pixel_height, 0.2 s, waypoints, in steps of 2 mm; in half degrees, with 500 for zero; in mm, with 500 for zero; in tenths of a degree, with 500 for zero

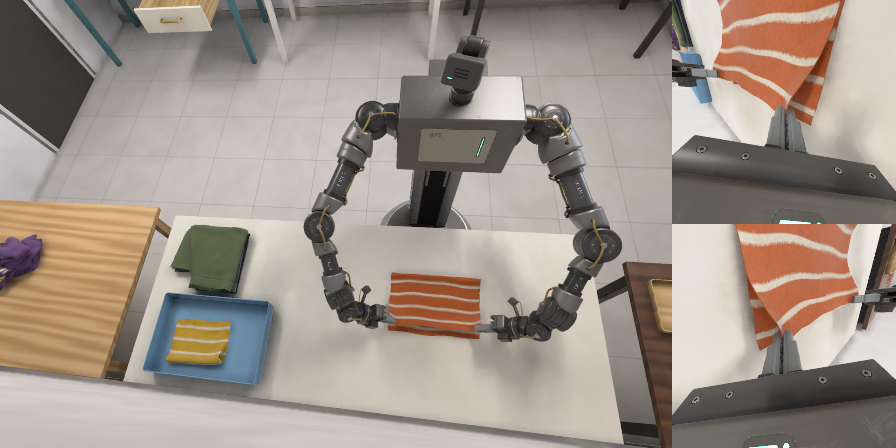R 30 1421 269, 73 68 -8, 69 -72 8, 2. L 337 1419 232, -73 67 8, 64 73 -24, 2. Base. Camera 2270, -11 90 43, 99 12 0

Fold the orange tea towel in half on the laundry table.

R390321422503503501498 L478330423503497499498 B500500500
